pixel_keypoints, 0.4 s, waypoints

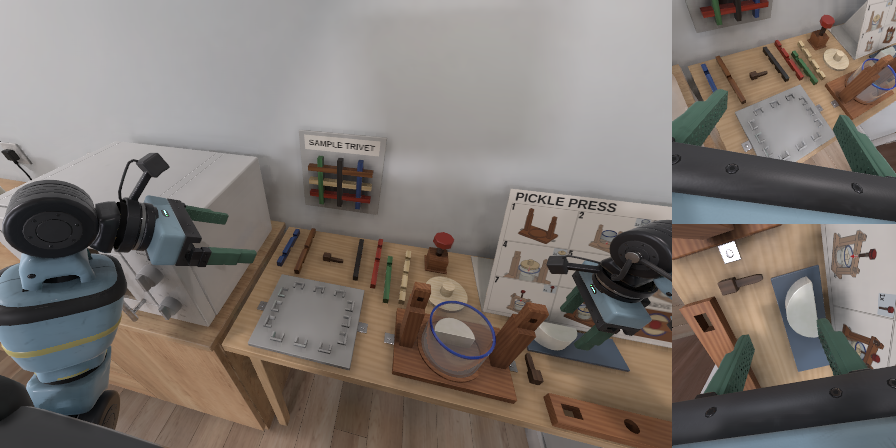R 458 192 513, 5 76 65, 26 -64 72, 66. L -174 20 452, 65 13 75, 61 50 -61, 110. Base. Camera 591, 0 -77 -64

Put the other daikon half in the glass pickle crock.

R764583560739670549723613545 L313503500 B500500500
